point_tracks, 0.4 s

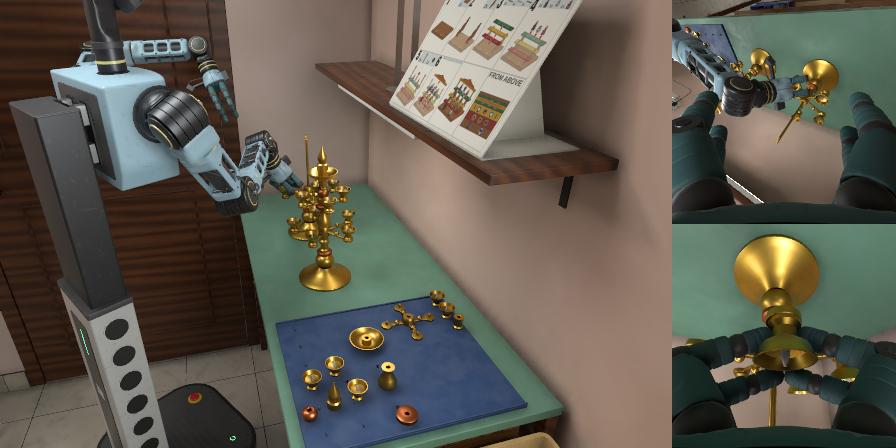R -146 -107 1582, 39 62 68, -65 -33 68, 15, tips 19 -15 108, 19 16 109, -19 8 105, -19 -8 105. L -350 -366 1527, 42 91 -2, -7 5 100, 112, tips 19 66 131, 19 -66 131, -19 -66 131, -19 66 131. Base. Camera 782, -1 -89 -45
0: (274.3, 165.9, 1.500)
1: (294.4, 192.6, 1.570)
2: (288.3, 189.7, 1.593)
3: (0.019, -0.015, 0.108)
4: (0.019, 0.016, 0.109)
5: (-0.019, 0.008, 0.105)
6: (-0.019, -0.008, 0.105)
10: (211.4, 76.2, 1.530)
11: (229.7, 115.4, 1.593)
12: (223.2, 103.5, 1.462)
13: (0.019, 0.066, 0.131)
14: (0.019, -0.066, 0.131)
15: (-0.019, -0.066, 0.131)
16: (-0.019, 0.066, 0.131)
base: (0.000, 0.000, 0.000)

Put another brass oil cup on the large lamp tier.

0: (273.8, 165.8, 1.500)
1: (296.1, 193.6, 1.560)
2: (286.9, 188.6, 1.600)
3: (0.019, -0.030, 0.112)
4: (0.019, 0.031, 0.114)
5: (-0.019, 0.025, 0.110)
6: (-0.019, -0.025, 0.110)
10: (211.5, 76.2, 1.529)
11: (229.8, 115.4, 1.593)
12: (223.3, 103.6, 1.462)
